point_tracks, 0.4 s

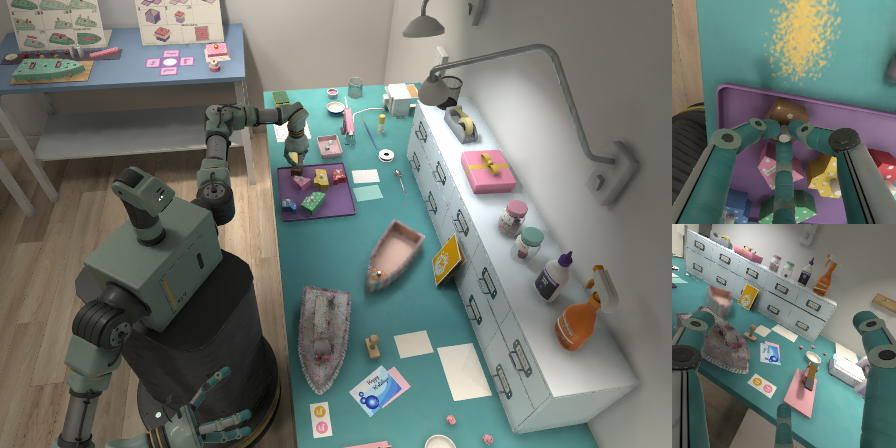R -214 396 1007, 87 -30 39, 46 75 -47, 142, tips 0 -82 147, 71 41 147, -71 41 147. L -153 -240 1847, -4 65 76, 64 -57 51, 11, tips 0 13 146, 12 -7 146, -12 -7 146. Base. Camera 1304, 3 -65 -76
0: (181.6, 431.0, 0.960)
1: (223.7, 371.4, 1.045)
2: (250.9, 441.3, 0.969)
3: (0.000, -0.082, 0.147)
4: (0.071, 0.041, 0.147)
5: (-0.071, 0.041, 0.147)
10: (295.7, 139.2, 1.755)
11: (299.2, 160.8, 1.855)
12: (293.8, 164.7, 1.839)
13: (0.000, 0.013, 0.146)
14: (0.012, -0.007, 0.146)
15: (-0.012, -0.007, 0.146)
base: (0.000, 0.000, 0.000)

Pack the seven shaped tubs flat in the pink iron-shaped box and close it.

10: (295.7, 135.0, 1.740)
11: (298.2, 157.7, 1.836)
12: (294.8, 160.2, 1.826)
13: (0.000, 0.003, 0.142)
14: (-0.001, 0.001, 0.139)
15: (0.000, 0.000, 0.140)
